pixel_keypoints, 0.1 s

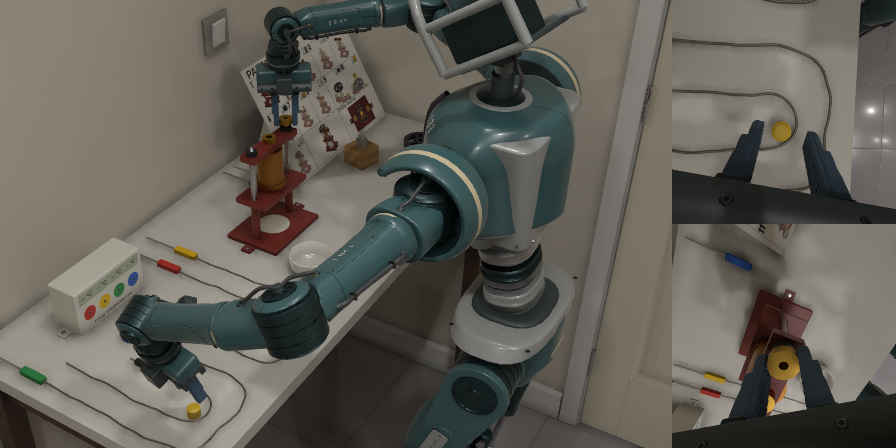R -106 -221 1934, 1 82 57, 100 -4 5, 27. L -246 275 1540, 23 63 75, 75 37 -54, 40. Base. Camera 2021, 0 -82 -57

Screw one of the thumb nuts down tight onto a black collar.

R447264500441340504456345497 L328687500 B500500500
